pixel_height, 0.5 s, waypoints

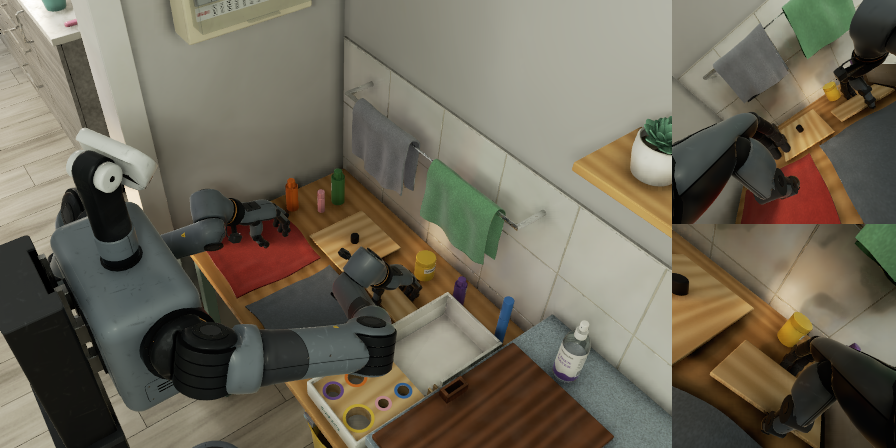R 140 1332 1107, -1 100 1, 83 0 56, 67, tips 17 2 124, 27 86 125, 6 86 124, -16 85 121. L -153 1204 1189, 22 97 10, -77 24 -60, 36, tips 17 -21 123, 26 -73 125, 6 -73 124, -15 -74 121. Base. Camera 1354, 0 70 72, 100 0 0

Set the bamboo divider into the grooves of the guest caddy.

R387290046500500500483t501515500i499491500m500494500r500498500 L285231171492501504501t500500500i500501500m500501500r500499500 B500500500
